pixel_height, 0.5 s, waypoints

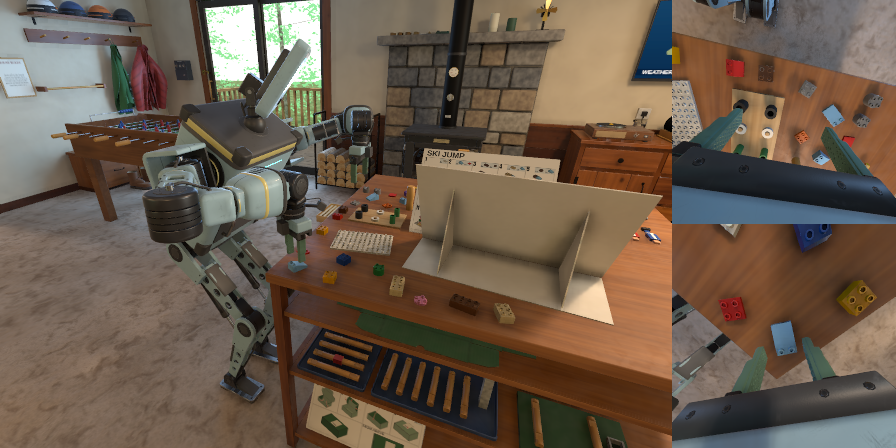R -117 490 837, 1 100 1, 62 0 -79, 50. L 90 394 1274, 0 100 1, 42 -1 91, 110. Base. Camera 540, 0 43 90, 100 0 0

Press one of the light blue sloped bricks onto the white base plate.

R296259028499500500500 L359174146 B500500500
